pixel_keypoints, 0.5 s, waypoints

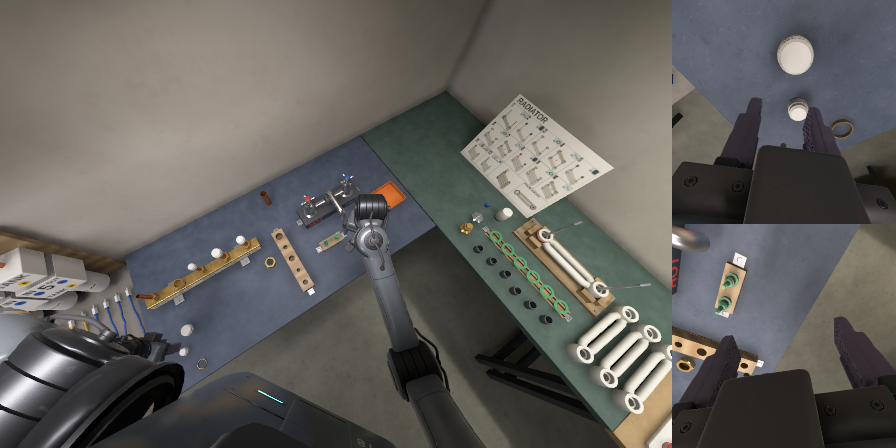R 82 39 751, 0 36 93, 93 35 -14, 94. L -557 407 774, 0 36 93, 98 17 -6, 43. Base. Head 22 69. Camera 945, 0 -36 -93

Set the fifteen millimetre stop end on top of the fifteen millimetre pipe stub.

R529496500 L315701517350684524332700504 B500500500 E501500
